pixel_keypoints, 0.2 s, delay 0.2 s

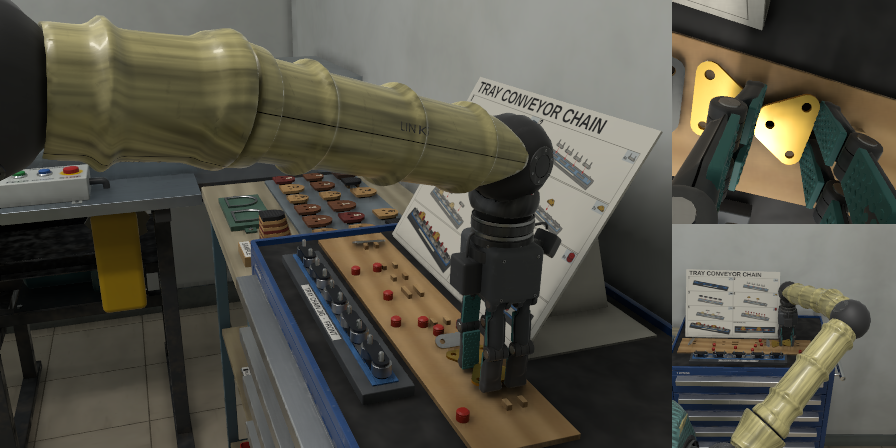R 172 151 759, 1 94 35, 29 33 -90, 37. Camera 1400, -1 -94 -35

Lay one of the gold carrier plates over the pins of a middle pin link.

R660541497649685476658698520
